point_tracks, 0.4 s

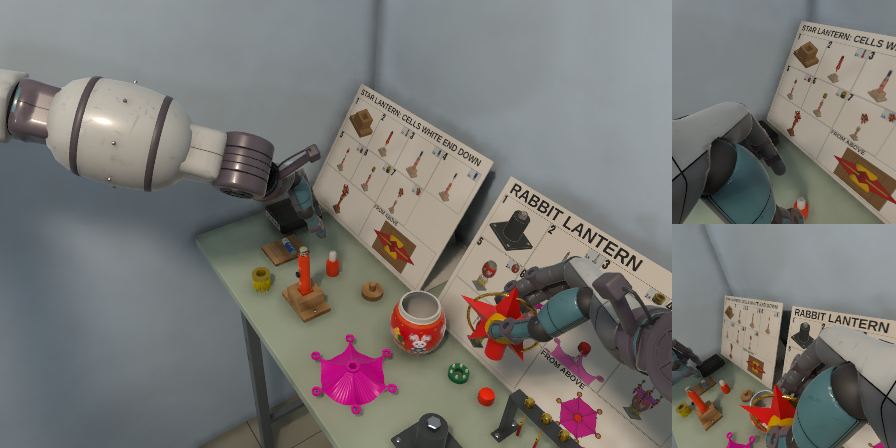R 215 113 666, -63 36 69, 46 -54 70, 28, tips 22 32 153, 30 80 155, 6 80 155. L -36 -10 999, 45 68 58, 16 57 -80, 26, tips 21 -26 153, 22 -91 155, 8 -54 93. Base. Camera 770, 0 -79 -61
0: (601.0, 287.1, 0.583)
1: (502.8, 326.3, 0.650)
2: (511.9, 300.9, 0.683)
3: (0.022, 0.032, 0.153)
4: (0.030, 0.080, 0.155)
5: (0.006, 0.080, 0.155)
10: (283.1, 170.4, 0.930)
11: (317.3, 224.8, 0.981)
12: (314.0, 210.9, 1.018)
13: (0.021, -0.026, 0.153)
14: (0.022, -0.091, 0.155)
15: (0.008, -0.054, 0.093)
base: (0.000, 0.000, 0.000)

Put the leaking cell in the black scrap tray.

0: (601.1, 287.3, 0.584)
1: (504.6, 322.4, 0.655)
2: (510.7, 305.0, 0.678)
3: (0.025, 0.055, 0.147)
4: (0.029, 0.065, 0.150)
5: (0.007, 0.073, 0.152)
10: (232.0, 196.0, 0.909)
11: (285.6, 241.9, 0.937)
12: (288.0, 225.9, 0.974)
13: (0.021, -0.025, 0.154)
14: (0.021, -0.091, 0.155)
